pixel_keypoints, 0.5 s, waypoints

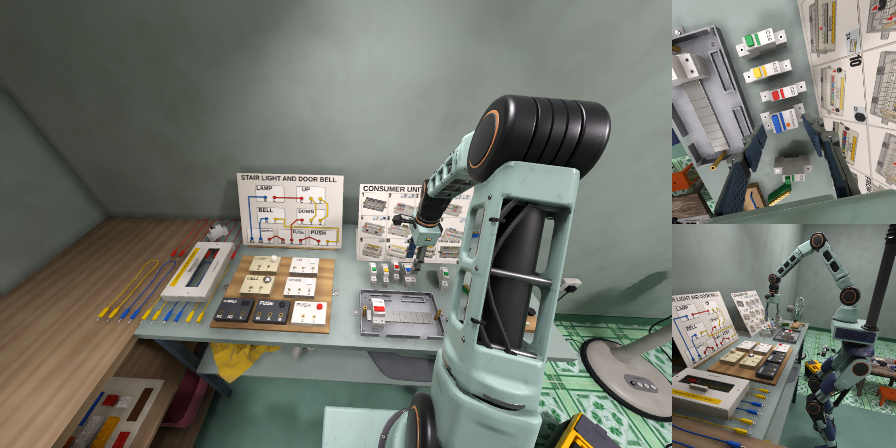R 265 129 774, 0 76 65, 4 -65 76, 61. Base. Camera 696, 0 -76 -65

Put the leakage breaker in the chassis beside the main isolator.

R580528531575575534571552522 B500500500
